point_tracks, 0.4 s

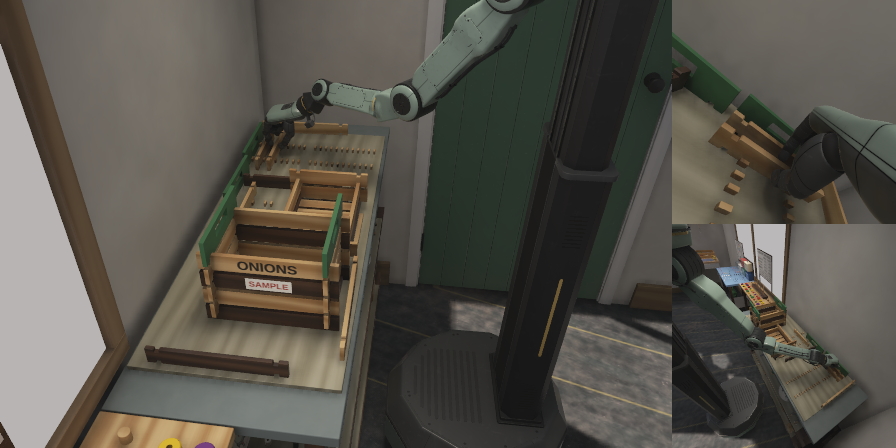R -195 -266 1902, -19 68 71, -94 -32 6, 6, tips 20 39 148, 21 74 150, 8 52 89, -13 48 79. Base. Camera 948, -1 -81 -58
0: (279.8, 111.9, 1.816)
1: (279.1, 143.0, 1.901)
2: (271.7, 140.5, 1.902)
3: (0.020, 0.039, 0.148)
4: (0.021, 0.074, 0.150)
5: (0.008, 0.052, 0.089)
6: (-0.013, 0.048, 0.079)
base: (0.000, 0.000, 0.000)

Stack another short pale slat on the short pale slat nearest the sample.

0: (279.8, 113.5, 1.820)
1: (279.0, 144.4, 1.905)
2: (271.7, 141.9, 1.906)
3: (0.019, 0.039, 0.148)
4: (0.021, 0.073, 0.150)
